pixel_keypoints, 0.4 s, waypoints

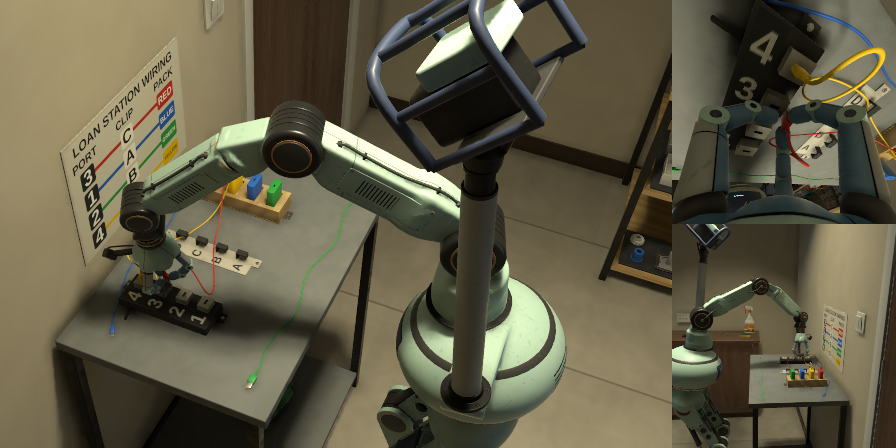R -358 115 1820, 2 58 82, 37 -76 53, 15, tips 0 -16 132, 14 6 133, -15 7 132. Base. Camera 1435, 5 -71 -70

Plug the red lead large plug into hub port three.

R324530493330584496329571492t500500499i496500498m504499498 B500500500
